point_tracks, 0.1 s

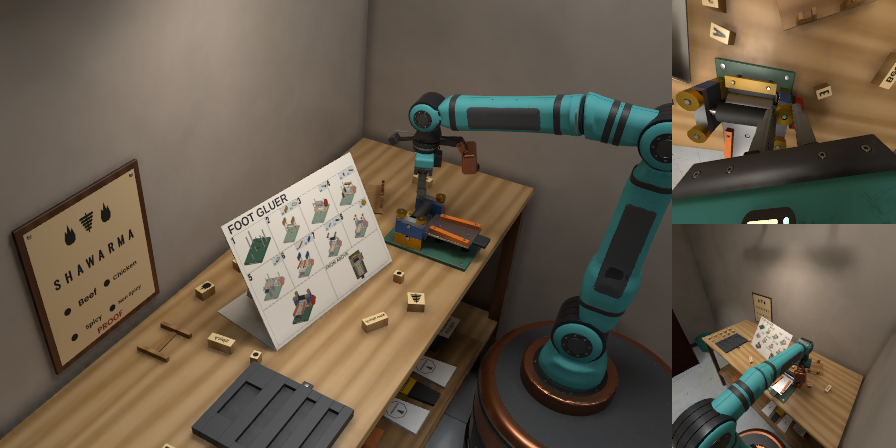R 228 -95 1855, -2 82 58, 14 -57 81, 24. Base. Camera 1110, 2 -81 -58
0: (424.3, 148.1, 1.786)
1: (419.9, 191.9, 1.837)
2: (420.5, 183.2, 1.873)
base: (0.000, 0.000, 0.000)

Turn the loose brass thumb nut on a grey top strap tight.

0: (424.3, 148.2, 1.786)
1: (419.9, 193.3, 1.832)
2: (420.7, 182.2, 1.878)
